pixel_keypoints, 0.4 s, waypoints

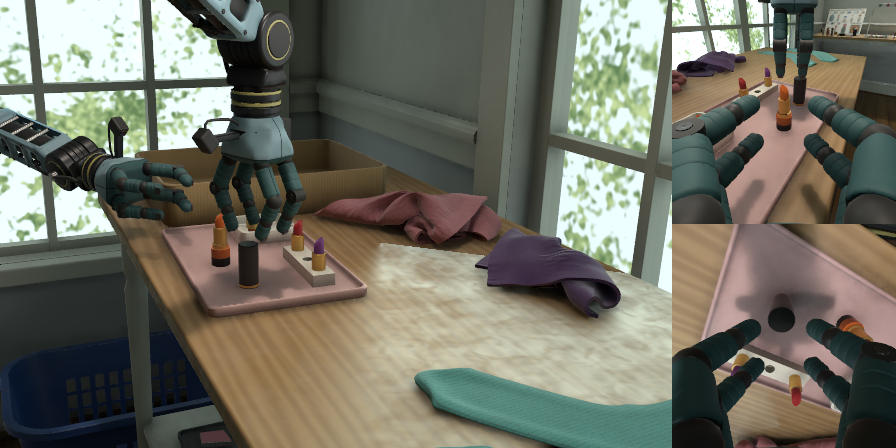R -97 -3 958, -2 95 30, -76 -21 61, 35, tips 19 -26 131, 19 25 131, -19 25 131, -19 -25 131. L -230 -37 1074, 78 26 -56, -62 22 -76, 37, tips 18 27 131, 19 -27 131, -19 -26 131, -19 26 131. Camera 1126, 2 -96 -29

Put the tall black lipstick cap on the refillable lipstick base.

R421388509440537507406521510i500500500m500500500r500500500 L281430500317466498351453501t500500500i500500500m500500500r500500500
